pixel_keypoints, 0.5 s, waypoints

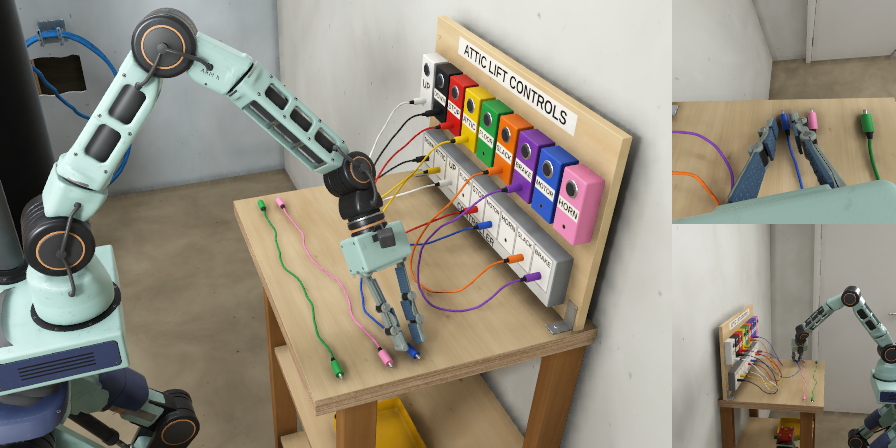R 118 182 1155, 34 94 1, -83 31 -46, 25. Base. Camera 823, 0 -83 -55

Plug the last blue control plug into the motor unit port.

R545568505581661506558678505 B500500500
